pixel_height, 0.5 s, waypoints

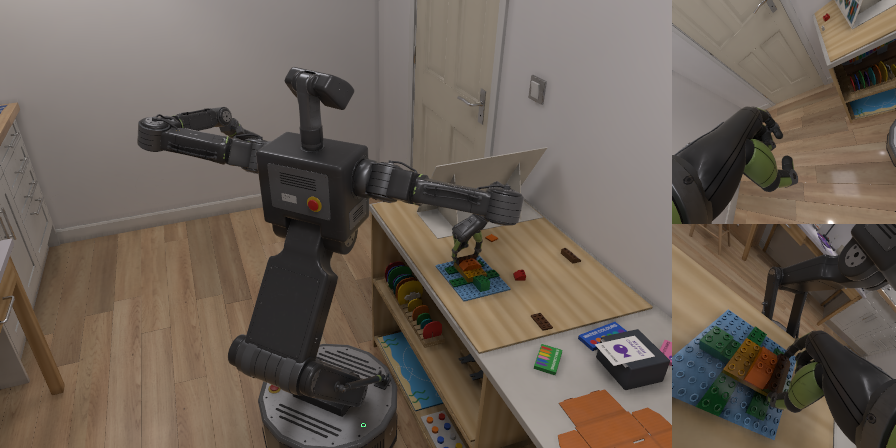R 366 1055 1487, 0 100 0, -95 0 -31, 38, tips 15 10 124, 15 82 125, 6 45 63, -10 42 56, -22 41 51. L -341 887 1914, 0 100 1, -79 1 -61, 18, tips 17 -24 106, 17 -70 108, 7 -44 74, -10 -40 66, -21 -39 59. Base. Camera 1118, -2 52 85, 100 5 0

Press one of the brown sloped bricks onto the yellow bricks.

R464259048500500500485t503542489i504459488m500500499r500501500l500500500 L254159231500500500501t500500501i500500500m500500500r500500500l500500500 B500500500
